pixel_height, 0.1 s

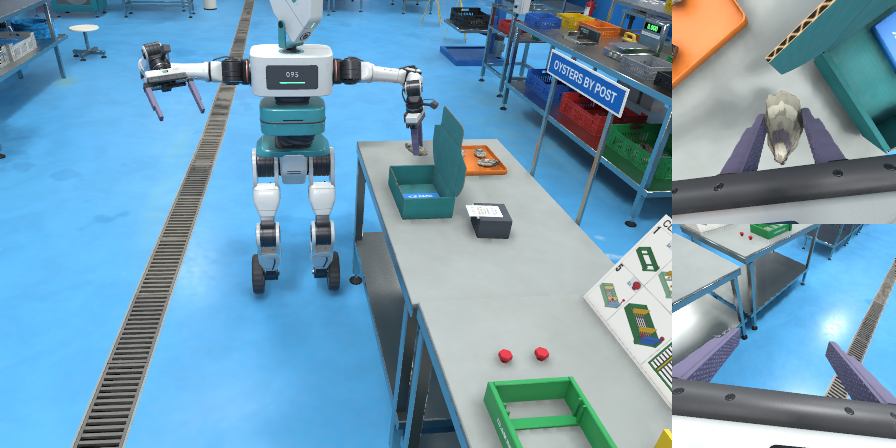R -493 593 1650, 46 58 -67, -82 0 -57, 128. L 359 861 2010, 17 98 -1, -36 5 -93, 51. Base. Camera 972, 1 52 85, 100 -2 0

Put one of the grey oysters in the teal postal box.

R181111379500500500500 L414150123499480493491 B500500500
